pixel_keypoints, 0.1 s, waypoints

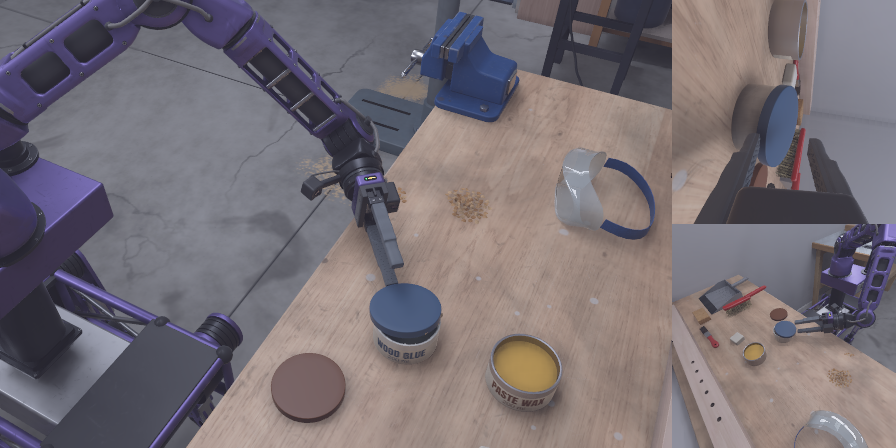R 78 62 897, 25 82 -51, 6 -54 -84, 43. Camera 746, 0 -70 -71

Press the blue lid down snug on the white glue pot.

R534467488555588488562555487
